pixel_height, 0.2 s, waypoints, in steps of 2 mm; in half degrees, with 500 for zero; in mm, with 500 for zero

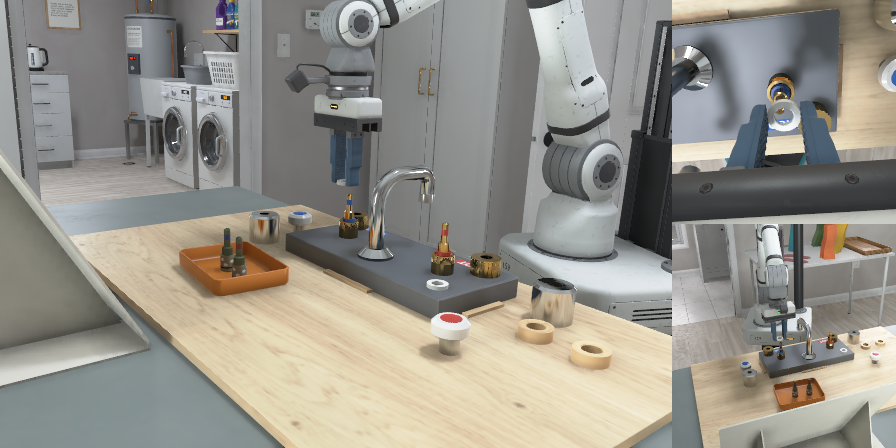R 20 179 967, 1 100 0, -59 1 81, 26. Camera 1117, 1 26 97, 100 -3 0

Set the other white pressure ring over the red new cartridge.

R349178467500500500474
